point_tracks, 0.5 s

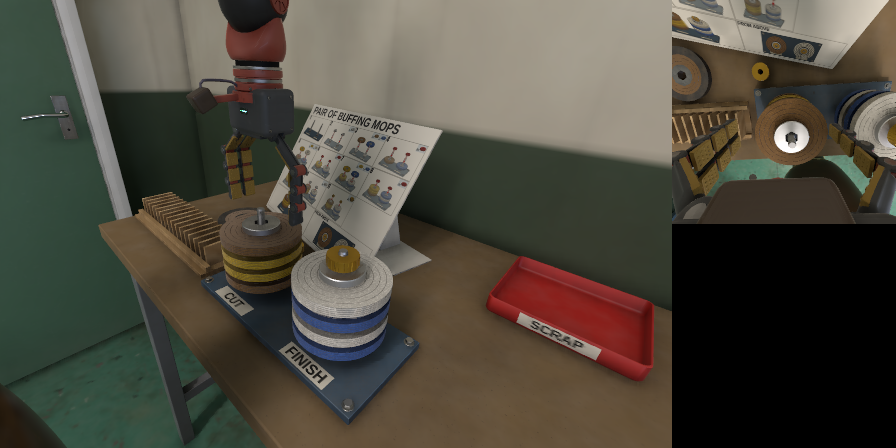R -110 -23 499, -4 89 45, 72 34 -61, 132. Base. Camera 344, 4 -90 -44
0: (261.0, 131.2, 0.446)
1: (240.5, 194.9, 0.545)
2: (296.4, 224.5, 0.453)
base: (0.000, 0.000, 0.000)

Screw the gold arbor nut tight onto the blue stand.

0: (289.4, 146.9, 0.552)
1: (267.5, 198.3, 0.650)
2: (318.3, 222.1, 0.558)
